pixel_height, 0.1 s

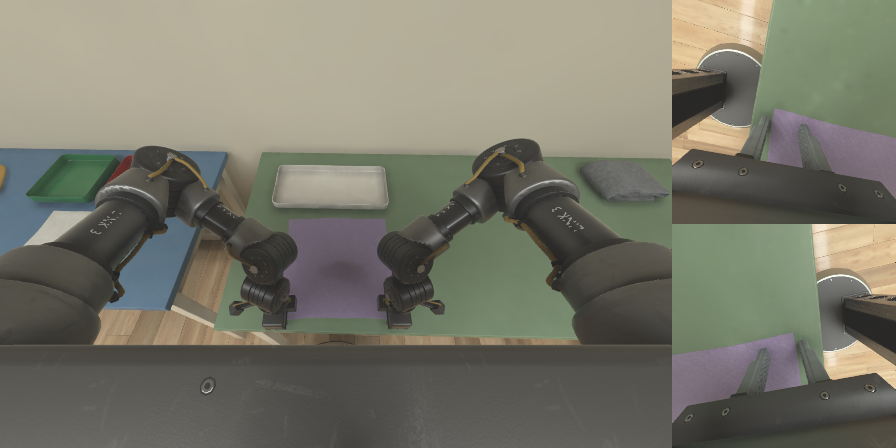R 146 687 158, 0 100 1, 0 1 -100, 41. L -141 687 156, 0 100 1, -1 -1 100, 40. Base. Head 0 57. Camera 700, 0 84 54, 100 0 0

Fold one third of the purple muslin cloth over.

R388312009499500500499 L284312008499500500499 B500500500 E499500
